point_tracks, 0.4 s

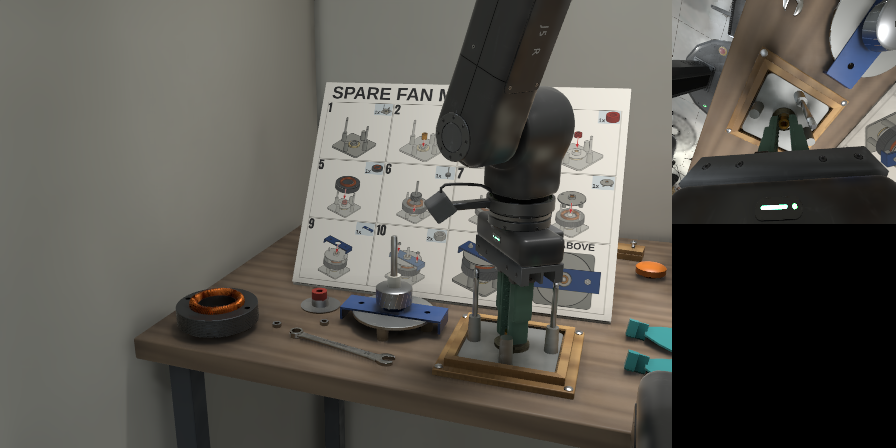R 194 114 781, 2 95 30, -22 -29 93, 14. Base. Camera 383, -2 -95 -30
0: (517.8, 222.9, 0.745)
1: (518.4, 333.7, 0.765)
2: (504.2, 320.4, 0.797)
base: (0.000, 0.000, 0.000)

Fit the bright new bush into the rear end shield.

0: (517.7, 224.2, 0.745)
1: (521.2, 337.8, 0.759)
2: (501.4, 319.0, 0.804)
